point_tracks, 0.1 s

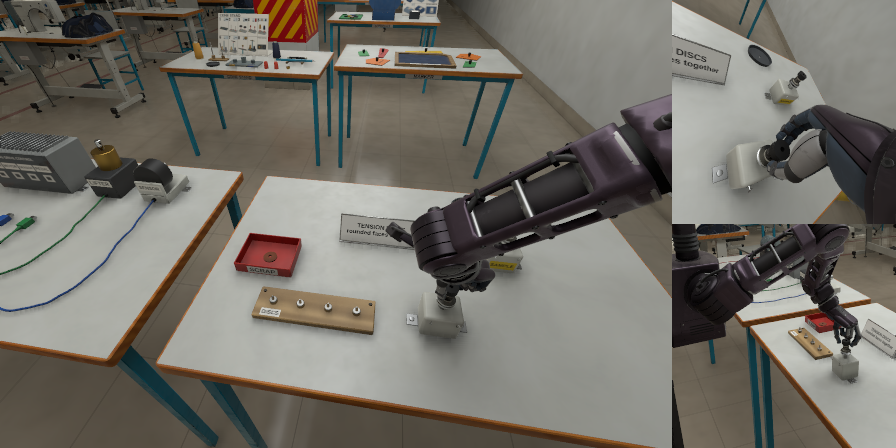R 195 109 513, 0 75 66, 82 -38 43, 29, tips 12 19 104, 20 60 105, 6 60 105, -8 33 53, -18 33 48. Base. Camera 540, 0 -74 -67
0: (470.8, 236.5, 0.433)
1: (439.9, 294.0, 0.502)
2: (459.0, 280.5, 0.523)
3: (0.012, 0.019, 0.104)
4: (0.020, 0.060, 0.105)
5: (0.006, 0.060, 0.105)
6: (-0.008, 0.033, 0.053)
7: (-0.018, 0.033, 0.048)
base: (0.000, 0.000, 0.000)

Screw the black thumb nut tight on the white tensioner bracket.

0: (470.8, 237.0, 0.433)
1: (446.4, 298.4, 0.496)
2: (452.9, 277.4, 0.529)
3: (0.012, 0.018, 0.104)
5: (0.007, 0.060, 0.105)
6: (-0.008, 0.033, 0.055)
7: (-0.017, 0.033, 0.050)
